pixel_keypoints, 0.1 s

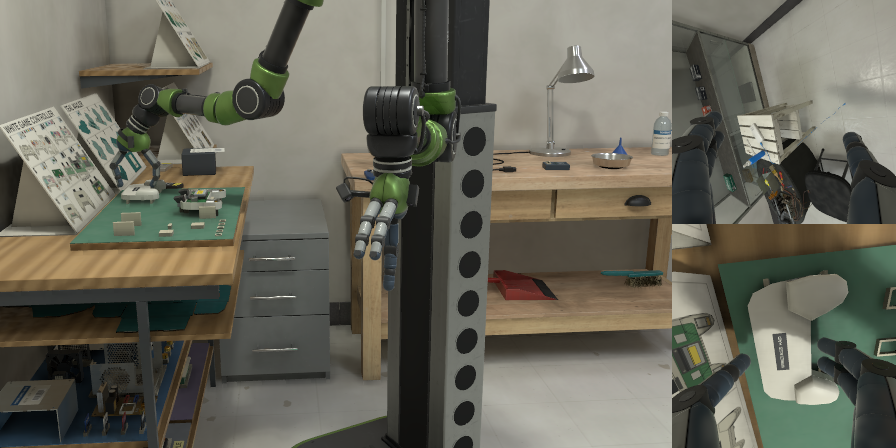R -558 -119 2066, 1 97 26, 100 -3 7, 73, tips 0 -46 146, 12 44 147, -12 44 147. L 64 63 1097, -17 93 -34, 27 37 89, 126, tips 0 75 145, 12 -74 147, -12 -74 147. Base. Camera 474, -1 -97 -26

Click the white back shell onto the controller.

R298374501284438500320437501t500500500i500500500m500500500 L553452500 B500500500
